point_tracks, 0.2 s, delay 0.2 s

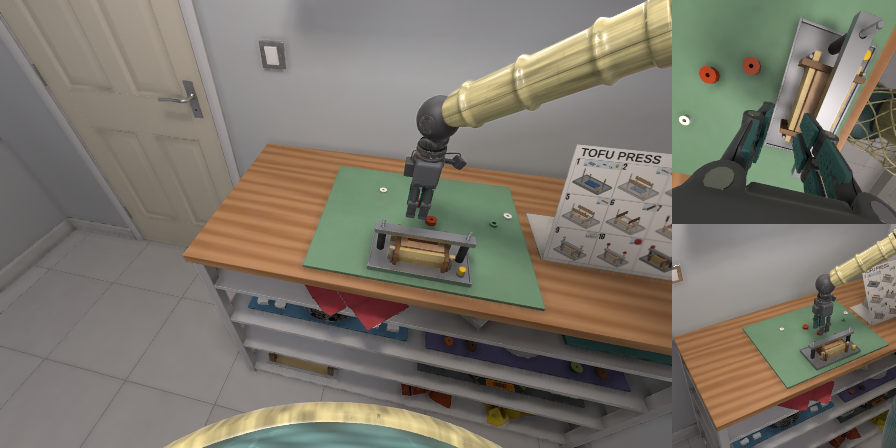R 207 -46 768, 0 72 70, -22 68 -70, 37. Base. Camera 641, 0 -72 -70
0: (426.3, 164.6, 0.684)
1: (417.0, 198.0, 0.788)
2: (416.2, 212.4, 0.748)
base: (0.000, 0.000, 0.000)

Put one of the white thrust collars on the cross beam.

0: (406.2, 146.9, 0.774)
1: (400.1, 178.8, 0.878)
2: (398.6, 190.8, 0.838)
